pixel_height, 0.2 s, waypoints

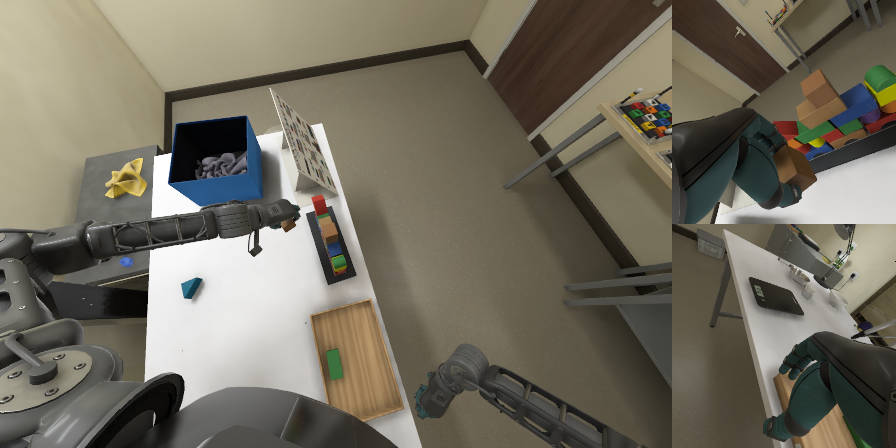R 266 790 -215, 1 100 1, -46 1 -89, 60, tips 15 9 125, 23 84 125, 6 85 125, -10 40 65. L -161 674 273, -10 98 16, -83 1 -56, 37, tips 16 -19 124, 23 -72 125, 6 -72 125, -10 -43 56. Base. Head 17 69. Camera 903, 0 93 36, 100 0 0

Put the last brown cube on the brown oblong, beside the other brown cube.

R426389113500500500501t500500500i500500500r500500500 L299216248500512500485t502475494i499511498m500511496r500500500
